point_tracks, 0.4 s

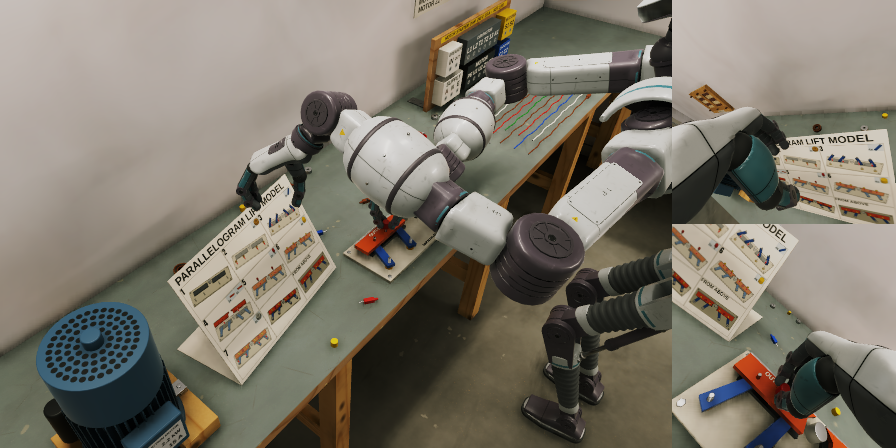R 142 -6 1511, -4 73 68, -90 -32 29, 9, tips 21 43 153, 34 72 154, 8 73 154. L -128 -53 1168, 0 75 67, 100 -1 1, 64, tips 21 -16 153, 34 -100 155, 9 -101 154. Base. Camera 1085, 0 -74 -67
0: (390.7, 187.4, 1.429)
1: (390.9, 222.4, 1.507)
2: (381.3, 219.1, 1.515)
3: (0.021, 0.043, 0.153)
4: (0.034, 0.072, 0.154)
5: (0.008, 0.073, 0.154)
10: (271.1, 151.8, 1.088)
11: (294.9, 198.2, 1.169)
12: (255.9, 198.4, 1.168)
13: (0.021, -0.016, 0.153)
14: (0.034, -0.100, 0.155)
15: (0.009, -0.101, 0.154)
base: (0.000, 0.000, 0.000)

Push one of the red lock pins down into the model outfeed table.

0: (390.3, 191.5, 1.438)
1: (389.0, 225.6, 1.517)
2: (382.4, 223.3, 1.523)
3: (0.023, 0.060, 0.148)
4: (0.032, 0.064, 0.152)
5: (0.009, 0.065, 0.151)
10: (271.0, 151.8, 1.089)
11: (294.9, 198.2, 1.169)
12: (255.7, 198.4, 1.168)
14: (0.034, -0.101, 0.155)
